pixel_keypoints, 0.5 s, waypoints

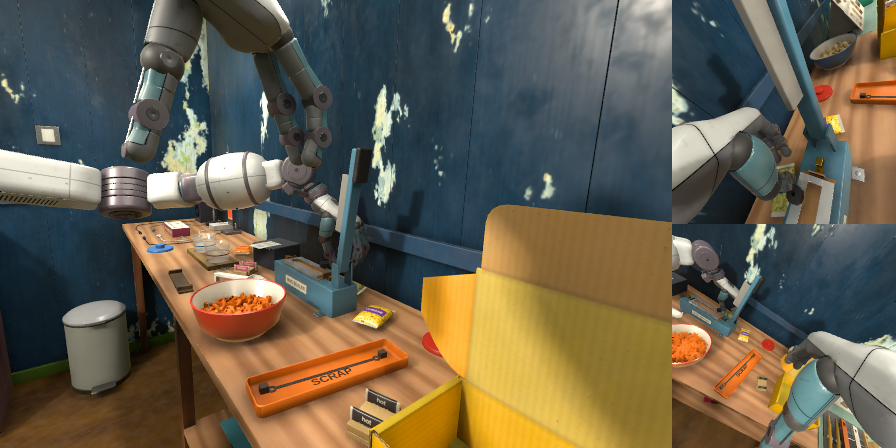R -92 -70 296, -2 98 18, 81 -9 58, 119, tips 21 -14 152, 30 130 154, 6 130 155. L 14 93 846, -2 99 17, -99 -4 17, 24, tips 20 -39 152, 34 -84 154, 9 -84 154. Base. Camera 345, 2 -98 -18

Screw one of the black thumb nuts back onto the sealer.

R392158499t500500500 L499484487488554484509555494t504508502i500498500m500499500 B500500500
